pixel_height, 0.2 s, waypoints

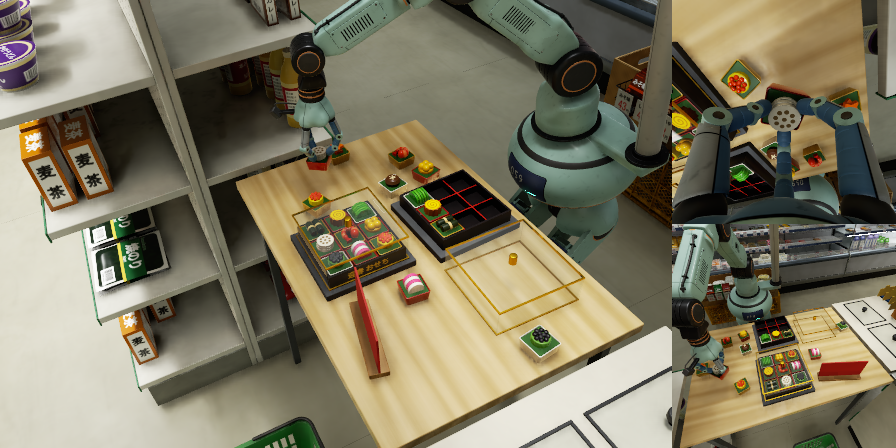R -121 805 1152, -2 100 0, 50 1 87, 33, tips 0 -24 146, 22 12 146, -21 12 146. Base. Camera 927, -6 67 74, 100 10 0

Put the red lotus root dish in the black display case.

R335150135500488498485t500508497i490494496m510494496
